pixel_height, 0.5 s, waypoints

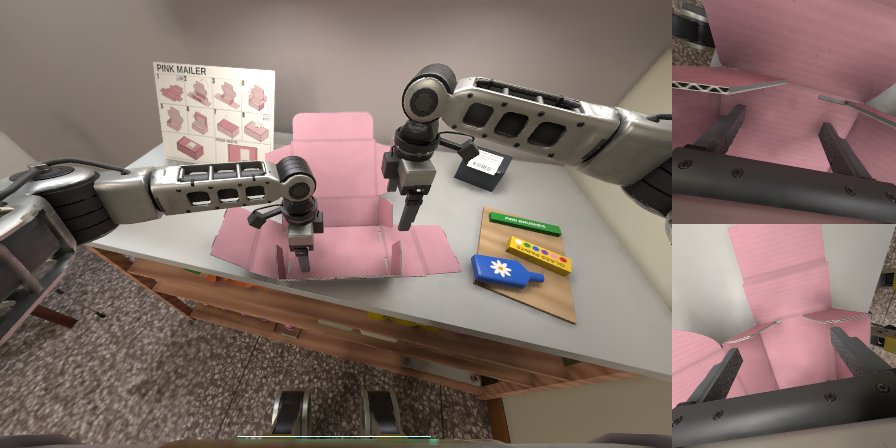R 129 321 338, 0 100 0, 4 0 -100, 105. L -72 444 310, -1 100 0, -7 0 100, 88. Base. Head 0 49. Camera 459, 0 75 66, 100 0 0

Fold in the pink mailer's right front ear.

R395209115498505500500 L305252001499500501501 B500500500
